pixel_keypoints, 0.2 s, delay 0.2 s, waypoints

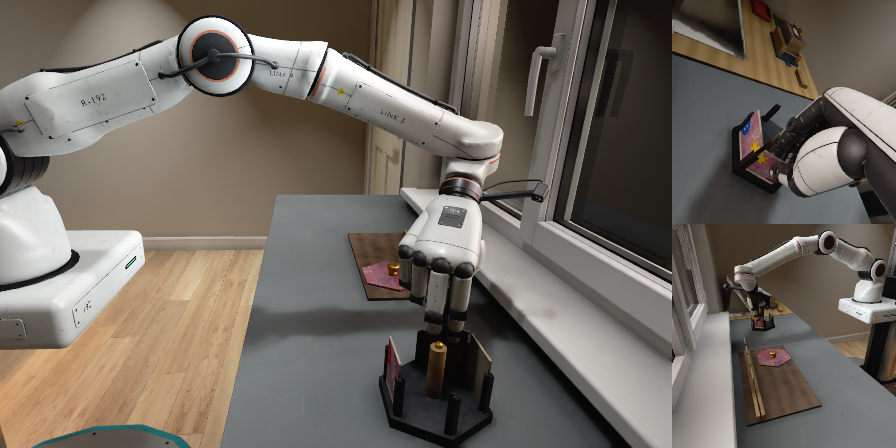R 164 154 608, -8 96 26, -43 20 -88, 0, tips 22 57 176, 34 76 178, 9 77 178, -14 61 79, -31 60 72. Base. Camera 1145, 2 -95 -32

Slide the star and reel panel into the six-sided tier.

R622539500610647503607657496t500497500i500503500m500503500r500500500l501499500 B500500500
